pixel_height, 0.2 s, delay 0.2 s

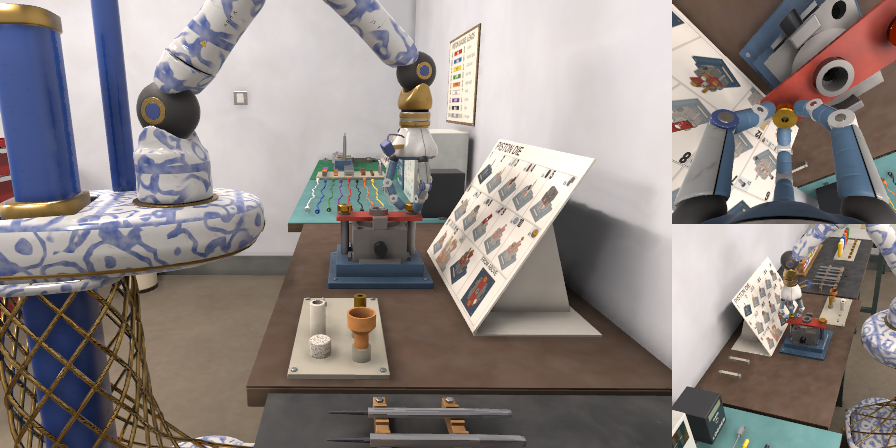R 153 189 950, 0 100 0, -32 0 95, 27, tips 0 -20 147, 19 10 147, -20 12 147. Base. Camera 337, 0 24 97, 100 1 0

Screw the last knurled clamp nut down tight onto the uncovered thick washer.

R411202147501570500483t500507497i490495496m511494496 B500500500
